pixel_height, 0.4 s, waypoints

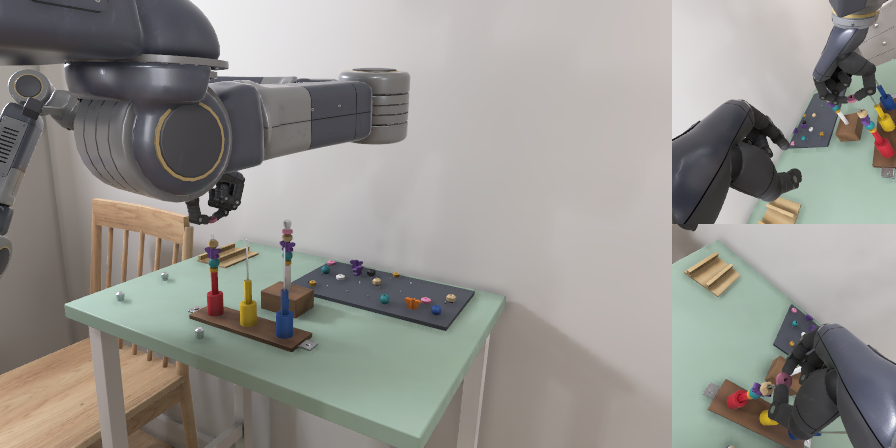R -203 220 801, 1 100 2, 50 -3 87, 5, tips 18 32 107, 18 59 108, 7 45 62, -10 42 56, -22 42 51. L -341 149 901, 44 90 4, -90 44 -8, 14, tips 15 -27 125, 15 -68 126, 6 -44 74, -10 -40 66, -22 -39 60. Base. Camera 391, 1 26 97, 100 -2 0

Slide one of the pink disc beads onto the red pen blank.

R212232156500500500495t500505498i501493497m500500500r500499501l500500500 L149171242500500500499t500500500i500500500m500500500r500500500l500500500 B500500500
